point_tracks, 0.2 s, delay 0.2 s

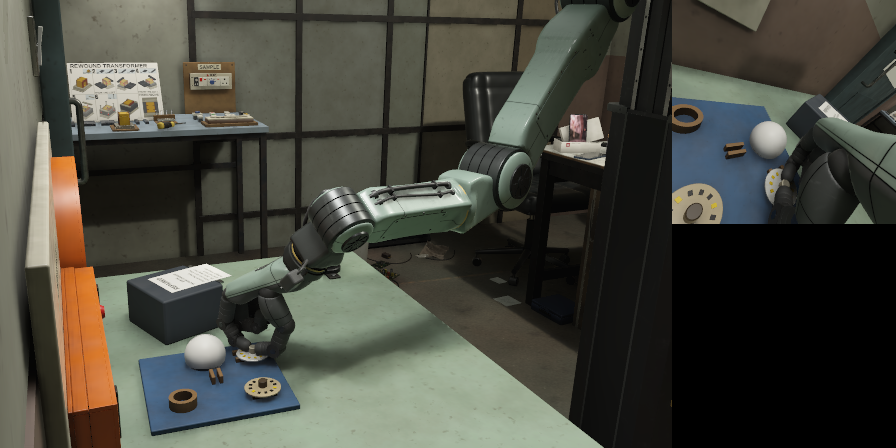R -123 192 991, -6 95 31, -86 -21 46, 0, tips 22 41 128, 25 67 130, 8 52 82, -13 49 74. Base. Camera 490, 2 -96 -29
0: (254.0, 277.4, 0.953)
1: (257.6, 354.0, 0.986)
2: (246.7, 350.0, 0.995)
3: (0.022, 0.041, 0.128)
4: (0.025, 0.067, 0.130)
5: (0.008, 0.052, 0.082)
6: (-0.013, 0.049, 0.074)
base: (0.000, 0.000, 0.000)

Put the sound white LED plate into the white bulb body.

0: (254.1, 267.7, 0.949)
1: (257.9, 344.9, 0.982)
2: (247.0, 341.0, 0.991)
3: (0.023, 0.043, 0.127)
4: (0.025, 0.064, 0.129)
5: (0.008, 0.052, 0.078)
6: (-0.013, 0.050, 0.069)
